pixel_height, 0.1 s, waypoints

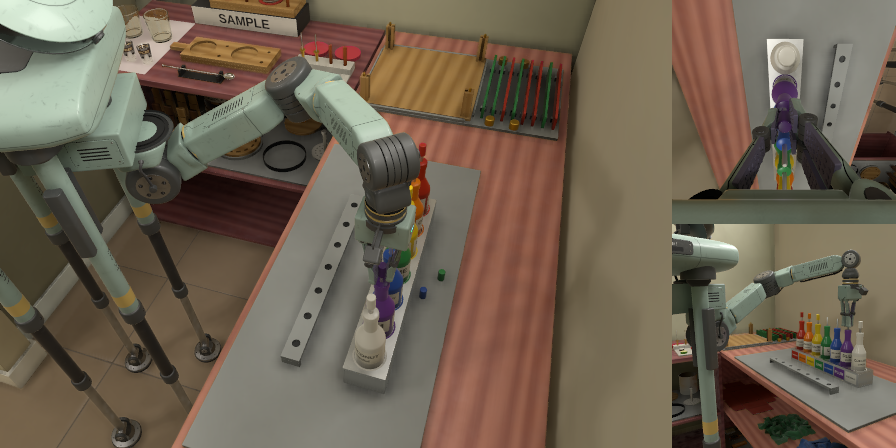R 54 733 553, 0 100 0, -95 0 32, 13. Base. Camera 981, -3 74 67, 100 4 0

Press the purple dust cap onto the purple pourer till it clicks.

R382269248500500500520 B501500500
